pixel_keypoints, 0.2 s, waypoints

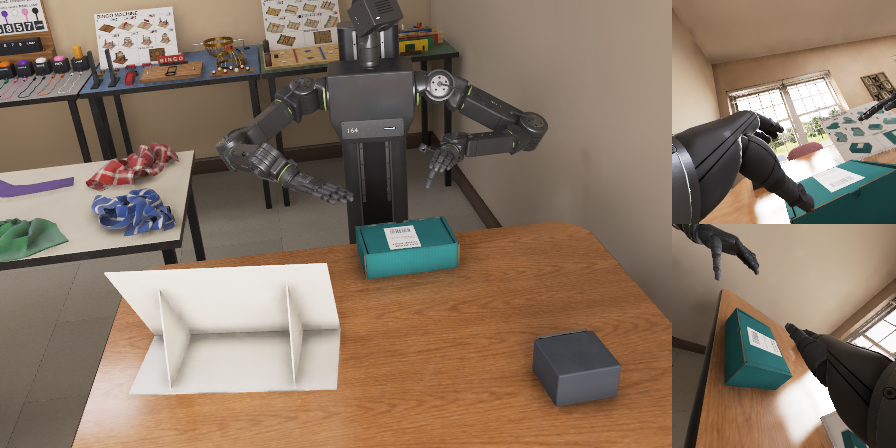R -23 -34 1739, 42 87 26, 78 -20 -59, 25, tips 47 87 63, 22 120 82, 4 129 85, -15 122 82, -33 103 71. L 250 -127 1796, -44 80 -40, -2 44 90, 81, tips 13 10 103, 18 -89 104, 3 -90 105, -11 -90 103, -23 -86 87. Base. Camera 1666, -8 -88 -47

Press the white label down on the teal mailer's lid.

R463412502476477503490472503t501501500i500500500m500500500r500500500l500499500 L616372500597437499603408499t500500500i500500500m500500500r500500500l500499499 B500500500
